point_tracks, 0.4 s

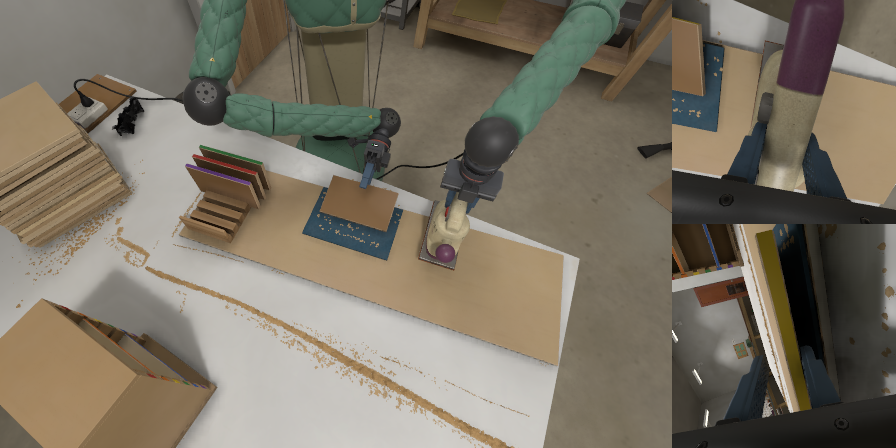R 82 -108 992, -32 93 -16, 13 21 97, 33. L 284 -45 796, 3 49 87, 94 29 -20, 34. Base. Camera 1669, -3 -49 -87
0: (375.9, 148.5, 1.012)
1: (362.8, 182.6, 0.967)
2: (363.8, 188.5, 1.018)
10: (474.0, 171.7, 0.692)
11: (469.2, 207.0, 0.791)
12: (445.6, 200.5, 0.802)
base: (0.000, 0.000, 0.000)

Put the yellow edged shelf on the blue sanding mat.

0: (375.6, 149.7, 1.010)
1: (361.9, 180.6, 0.938)
2: (364.1, 192.7, 1.044)
10: (474.9, 170.3, 0.688)
11: (467.9, 205.4, 0.788)
12: (448.5, 200.0, 0.797)
